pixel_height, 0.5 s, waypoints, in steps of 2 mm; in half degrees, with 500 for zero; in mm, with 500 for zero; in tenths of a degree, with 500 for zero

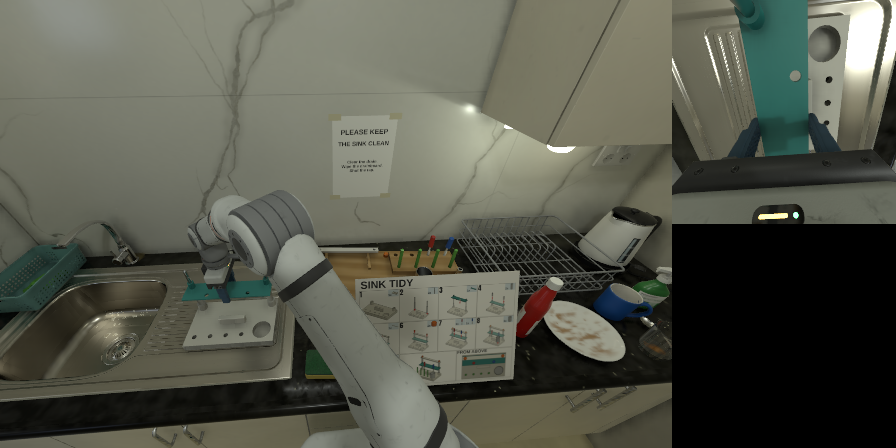R -326 633 501, 0 100 0, 7 1 -100, 59. Base. Camera 1634, 0 61 80, 100 0 0

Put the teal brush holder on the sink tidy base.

R230293491500500500512 B500500500
